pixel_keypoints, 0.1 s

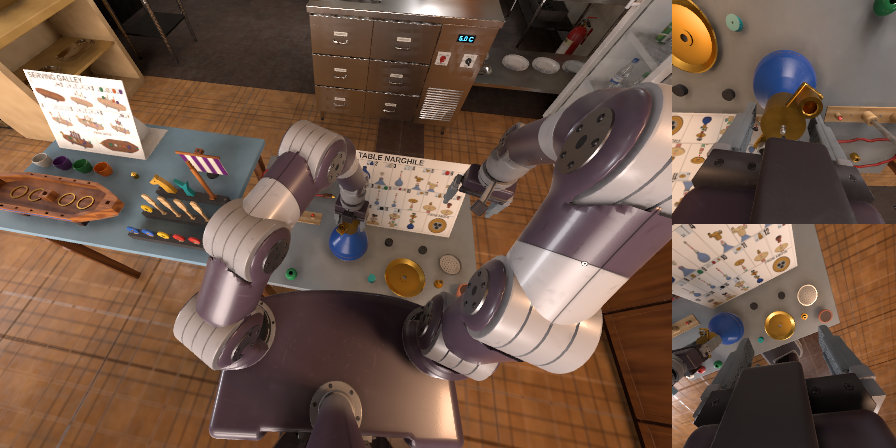R 334 -50 642, 5 37 93, 92 35 -19, 94. L 49 -3 860, 1 49 87, -94 -29 17, 76. Base. Camera 932, 0 -49 -87

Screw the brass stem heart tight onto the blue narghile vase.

R655431499608458500654480499 L515467496500490497527502497 B500500500
